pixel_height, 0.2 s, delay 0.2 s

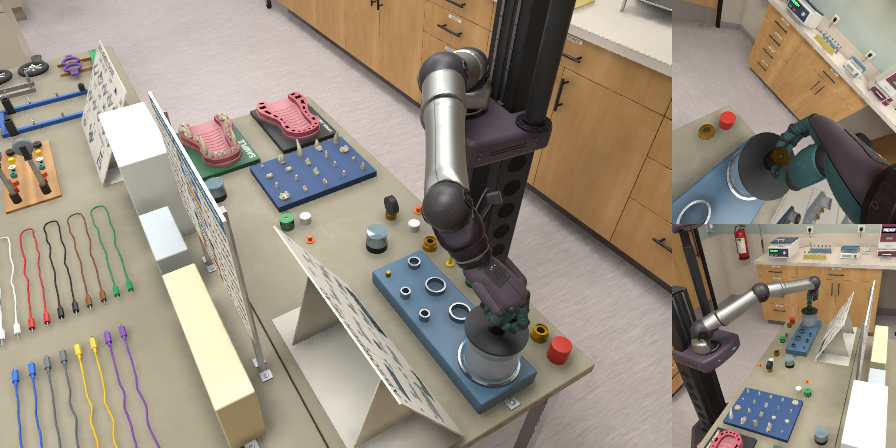R 251 742 557, 5 100 3, 72 -2 -69, 22, tips 15 27 125, 24 65 126, 7 64 125, -10 43 56, -22 42 51. Base. Camera 923, -3 67 74, 100 5 0

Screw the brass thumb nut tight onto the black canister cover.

R499315181500541500485t503523493i498486496m499491497r500500500l501499501 B500500500
